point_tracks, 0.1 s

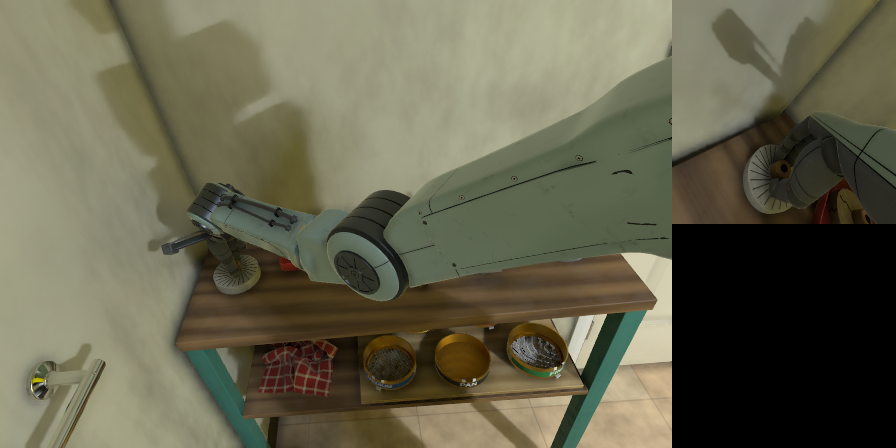R -232 90 913, 14 77 62, -35 -55 76, 28, tips 19 31 149, 31 77 150, 8 79 150, -13 48 79. Base. Camera 647, -14 -77 -62
0: (214.3, 221.8, 0.838)
1: (233.4, 270.1, 0.894)
2: (230.0, 256.7, 0.931)
3: (0.019, 0.031, 0.149)
4: (0.031, 0.077, 0.150)
5: (0.008, 0.079, 0.150)
6: (-0.013, 0.048, 0.079)
base: (0.000, 0.000, 0.000)

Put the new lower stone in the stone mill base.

0: (214.2, 222.0, 0.838)
1: (233.0, 269.1, 0.898)
2: (230.1, 257.8, 0.928)
3: (0.019, 0.035, 0.149)
4: (0.031, 0.075, 0.150)
5: (0.008, 0.074, 0.150)
